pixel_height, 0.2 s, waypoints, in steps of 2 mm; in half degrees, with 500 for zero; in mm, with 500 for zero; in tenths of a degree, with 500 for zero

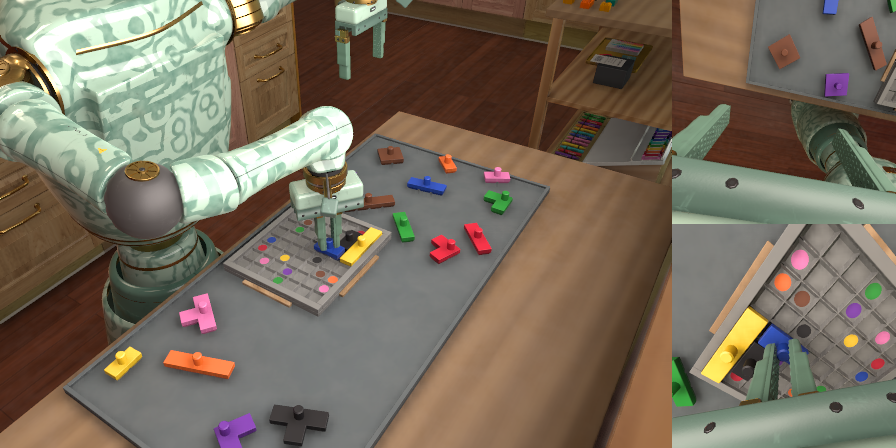R -33 643 767, 0 100 0, -95 0 -30, 13. L 37 469 1109, 0 100 0, -57 0 -82, 110. Base. Camera 1491, -2 62 78, 100 3 0

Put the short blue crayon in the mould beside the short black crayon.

R329242421500500500497 L361060511 B500500500
